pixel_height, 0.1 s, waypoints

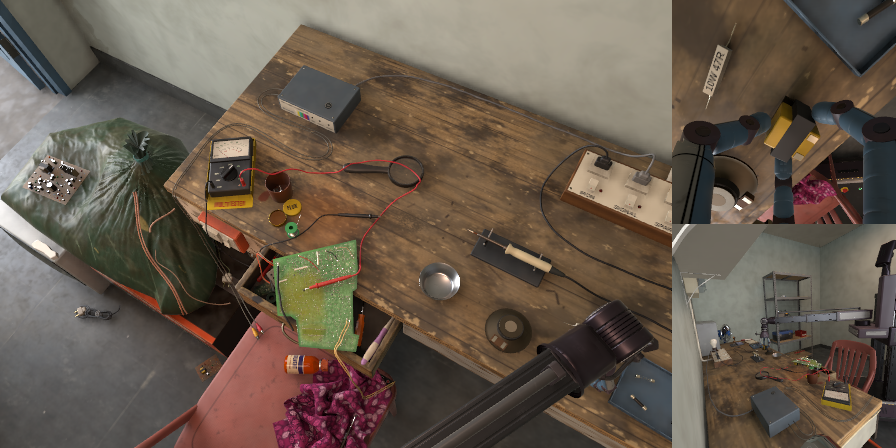R 342 1024 224, 7 100 4, -43 7 -90, 46, tips 0 -22 146, 34 17 146, -30 16 146. Camera 1059, -9 88 46, 100 10 0

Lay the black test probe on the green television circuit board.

R575362036500500500529t500480501i510508501m490506501
